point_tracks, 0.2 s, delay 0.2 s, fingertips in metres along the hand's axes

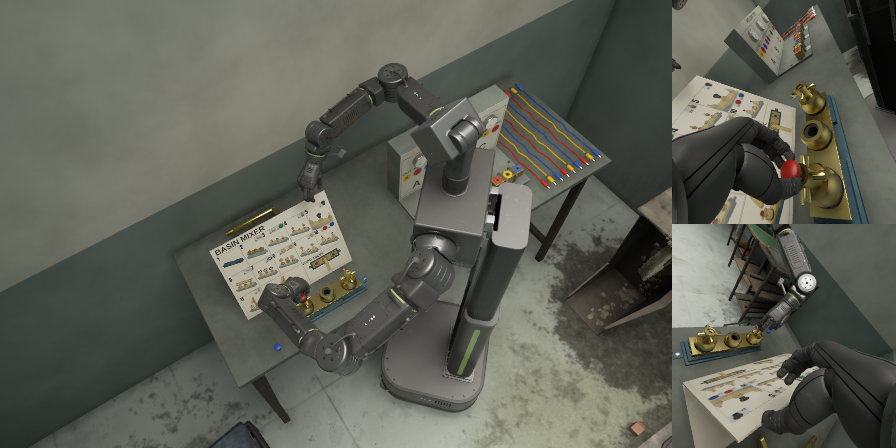R -66 -100 1692, 9 51 85, -46 78 -42, 39, tips 13 13 105, 20 65 105, 5 65 105, -8 34 55, -18 33 50. L -109 233 1695, 8 50 86, -49 77 -40, 17, tips 13 -23 104, 20 -53 105, 5 -53 105, -9 -34 48, -18 -34 44. Base. Camera 1692, -8 -52 -85
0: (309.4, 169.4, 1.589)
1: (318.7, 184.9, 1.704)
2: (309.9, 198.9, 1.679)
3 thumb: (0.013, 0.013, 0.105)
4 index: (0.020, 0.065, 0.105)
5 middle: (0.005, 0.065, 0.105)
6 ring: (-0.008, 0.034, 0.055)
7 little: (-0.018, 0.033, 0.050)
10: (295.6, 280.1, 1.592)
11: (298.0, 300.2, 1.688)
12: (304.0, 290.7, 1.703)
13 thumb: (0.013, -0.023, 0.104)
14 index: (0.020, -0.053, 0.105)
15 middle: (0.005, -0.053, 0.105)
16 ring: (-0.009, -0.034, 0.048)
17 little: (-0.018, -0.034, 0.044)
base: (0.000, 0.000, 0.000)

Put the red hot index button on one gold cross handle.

4 index: (0.019, 0.066, 0.105)
5 middle: (0.006, 0.066, 0.105)
10: (295.9, 280.6, 1.594)
11: (299.3, 298.9, 1.692)
12: (302.9, 293.3, 1.701)
13 thumb: (0.014, -0.041, 0.098)
14 index: (0.018, -0.044, 0.102)
15 middle: (0.005, -0.045, 0.102)
16 ring: (-0.009, -0.035, 0.048)
17 little: (-0.018, -0.035, 0.043)
